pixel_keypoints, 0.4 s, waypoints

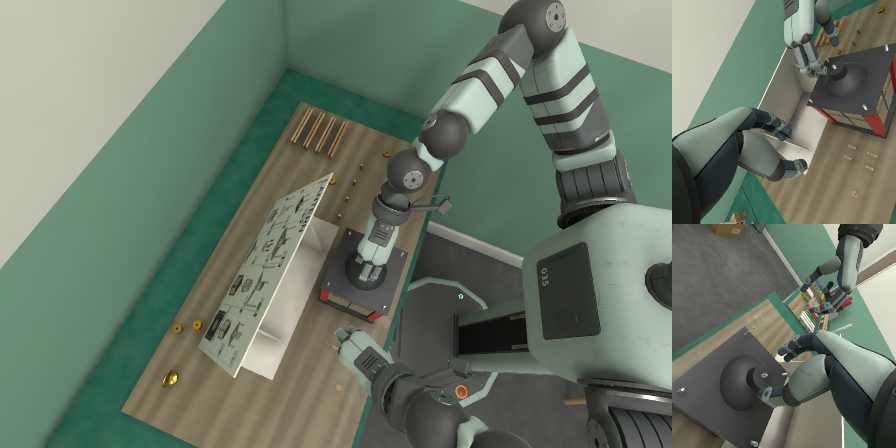R 73 69 653, -9 37 92, -39 84 -38, 52, tips 13 7 105, 20 71 105, 6 72 105, -8 34 55. L 38 213 556, -9 38 92, 68 70 -22, 39, tips 13 -14 104, 20 -66 105, 6 -66 105, -8 -34 55. Base. Camera 880, 8 -38 -92

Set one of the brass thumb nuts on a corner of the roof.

R552516475544521482531575478t500500500i500500500m500500500r500500500 L536686500535713499509667501t500500500i500500500m500500500r500500500 B500500500
